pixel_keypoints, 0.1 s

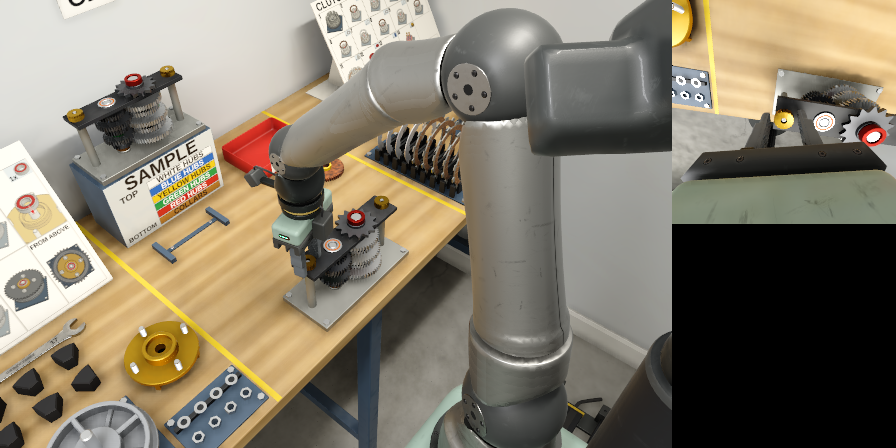R -47 60 920, 3 72 70, 45 -63 63, 38. Base. Camera 816, -3 -72 -70

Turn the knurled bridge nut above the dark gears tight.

R465473500467572498475533502
